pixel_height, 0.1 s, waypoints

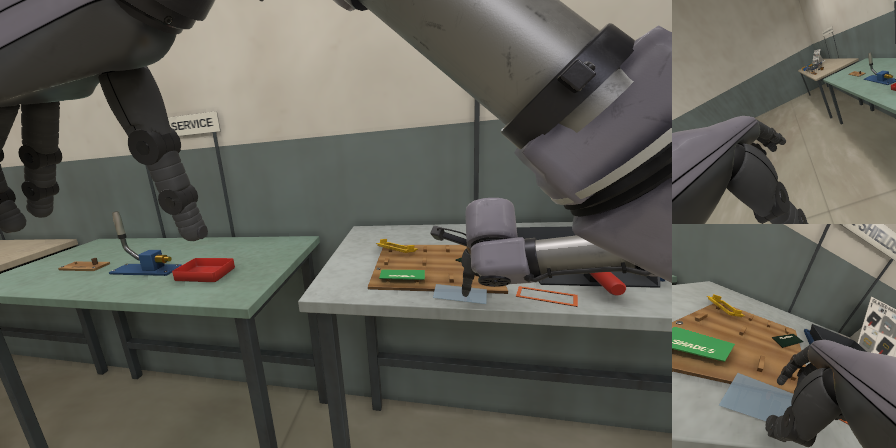R 251 339 668, -12 96 24, 53 -14 83, 25, tips 15 19 124, 23 74 126, 5 44 75, -11 40 66, -27 38 59. L -158 39 221, -15 97 19, 98 17 -9, 96, tips 15 12 123, 26 -105 124, 5 -106 125, -16 -106 122, -40 -102 103. Base. Camera 371, -3 26 96, 100 10 0

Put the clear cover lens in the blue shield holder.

R460288012496501489501t500499500i500499500m500500500r500500499l500500500 L104214332 B500500500
